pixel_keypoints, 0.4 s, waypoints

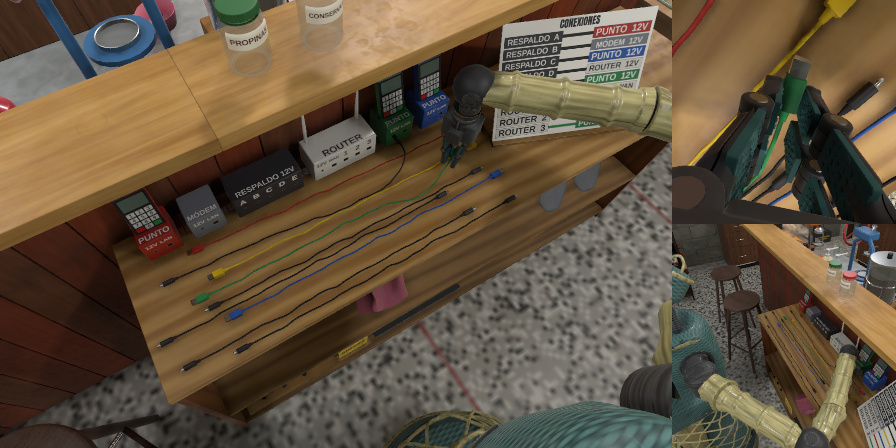R 297 -176 1121, 4 48 87, 82 48 -30, 14. Base. Camera 958, -3 -48 -88

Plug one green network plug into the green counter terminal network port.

R616343497603391493611391501 B500500500
